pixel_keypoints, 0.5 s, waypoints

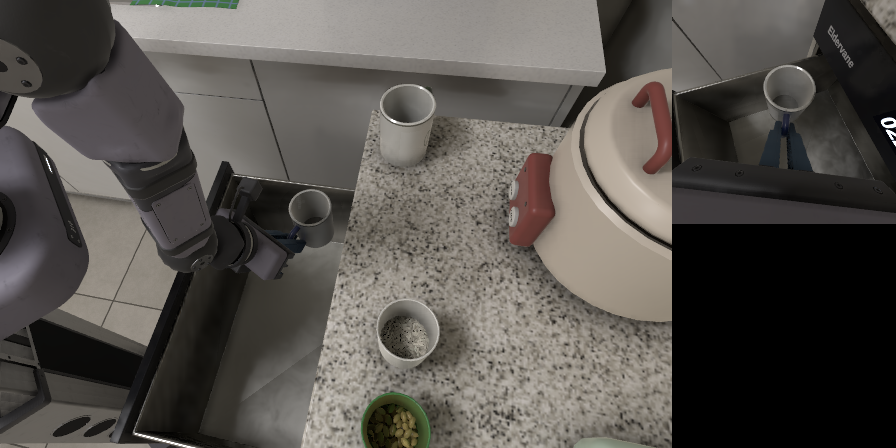R -77 35 755, 39 4 92, 77 53 -35, 11. Camera 1386, -8 -47 -88

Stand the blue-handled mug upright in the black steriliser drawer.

R437598692462584664469592670
